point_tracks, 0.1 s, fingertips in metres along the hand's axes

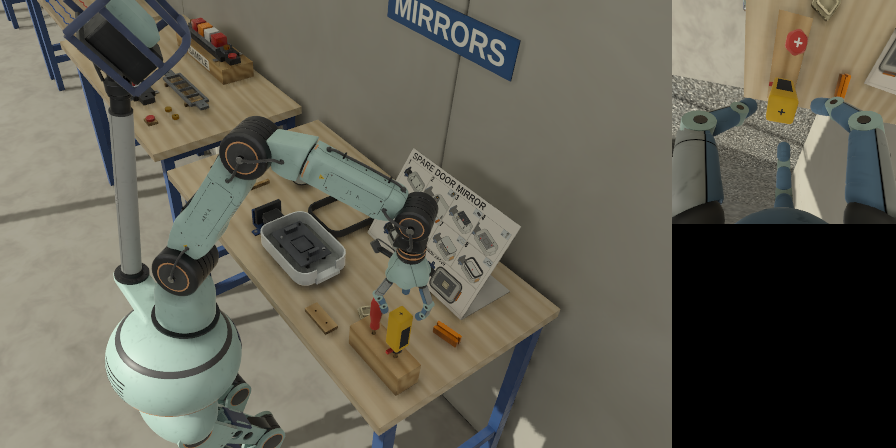R 148 175 1310, -2 75 66, 96 -17 23, 69, tips 0 -42 147, 37 21 147, -37 21 147. Base. Camera 1241, 2 -76 -65
0: (408.1, 264.0, 1.232)
1: (383.4, 307.0, 1.300)
2: (421.1, 298.7, 1.321)
3 thumb: (0.000, -0.042, 0.147)
4 index: (0.037, 0.021, 0.147)
5 middle: (-0.037, 0.021, 0.147)
base: (0.000, 0.000, 0.000)

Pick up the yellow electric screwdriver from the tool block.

0: (407.6, 267.0, 1.237)
1: (383.0, 309.6, 1.306)
2: (420.7, 301.3, 1.326)
3 thumb: (0.000, -0.043, 0.147)
4 index: (0.037, 0.021, 0.146)
